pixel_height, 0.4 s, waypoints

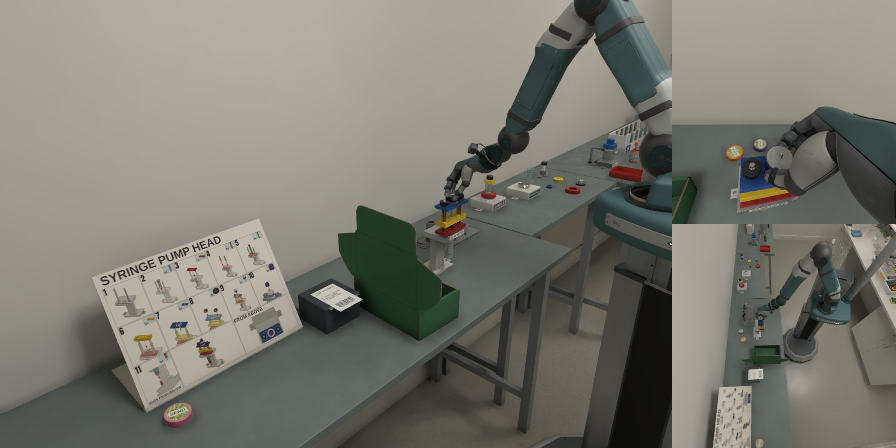R 305 508 1367, -45 89 -8, -17 0 98, 27, tips 16 25 124, 21 66 125, 4 66 124. Base. Camera 763, -2 39 92, 100 4 0

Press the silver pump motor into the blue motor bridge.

R451195251498500499485t505545478i499469487m501486496 B500500500
